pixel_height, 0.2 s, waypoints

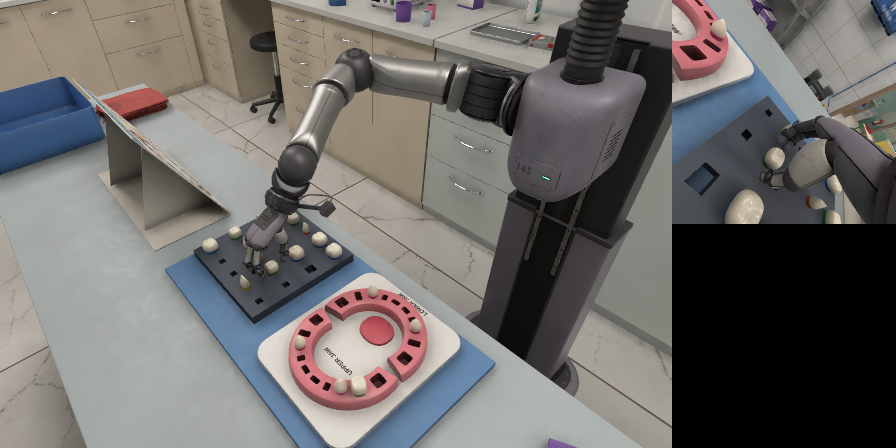R -155 595 604, 1 100 0, -76 1 -65, 38, tips 13 14 105, 20 64 105, 5 65 105, -8 34 55. Base. Camera 645, -3 64 77, 100 5 0

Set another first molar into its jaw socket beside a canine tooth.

R271264047500501501501t500499500i500500500m500500500r500500500 B500500500
